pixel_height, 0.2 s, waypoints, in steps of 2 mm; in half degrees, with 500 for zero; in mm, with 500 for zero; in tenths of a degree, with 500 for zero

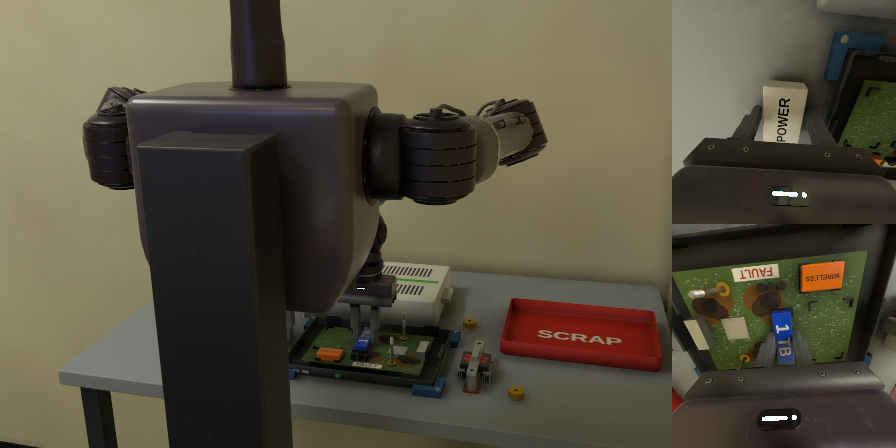R 38 631 1298, 0 100 0, -95 0 30, 23. L -145 642 1351, 0 100 -1, 96 0 -29, 63. Base. Camera 1503, -1 30 95, 100 3 0

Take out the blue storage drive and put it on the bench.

R365335436500500500491 L271331430 B500500500
